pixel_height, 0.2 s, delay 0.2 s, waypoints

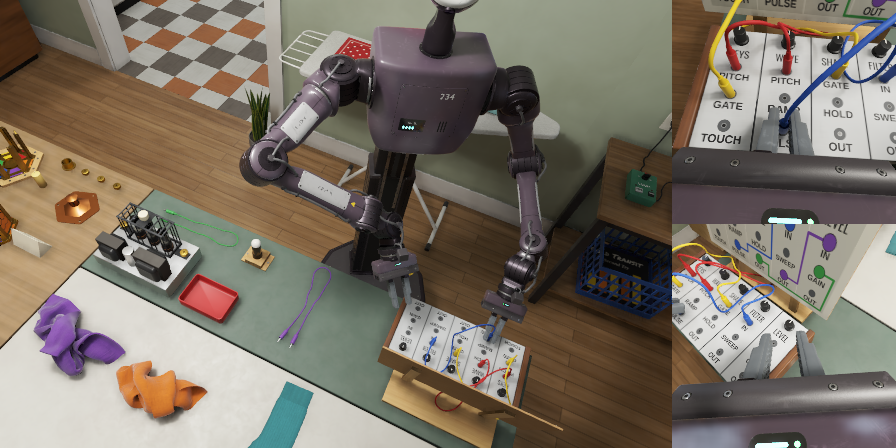R 247 1083 556, 25 68 -69, -94 0 -34, 27. L 511 1187 506, -30 69 -66, -90 1 43, 10. Base. Camera 1277, 5 80 59, 100 -7 0

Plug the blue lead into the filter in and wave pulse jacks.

R401301192500500500500 L487338075502500500490 B500500500
